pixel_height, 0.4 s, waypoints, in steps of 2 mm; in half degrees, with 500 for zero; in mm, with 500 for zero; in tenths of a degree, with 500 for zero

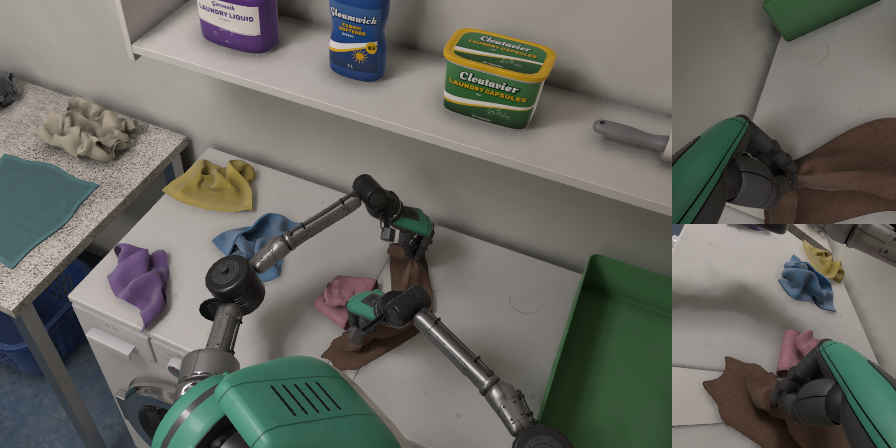R 55 1166 801, 0 100 0, -60 0 80, 0, tips 11 48 123, 21 46 124, 1 53 126, -13 47 122, -27 48 109. L 180 1165 1017, 1 100 -1, -99 1 -15, 0, tips 16 -40 124, 21 -54 127, 4 -50 125, -13 -47 121, -27 -49 109. Base. Camera 2066, 0 72 69, 100 0 0

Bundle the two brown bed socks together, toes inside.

R359334447500500500500t509534480i498482491m504487494r500500500l500500500 L412254448500500500501t504463479i497525488m501508495r500500500l500499500 B500500500
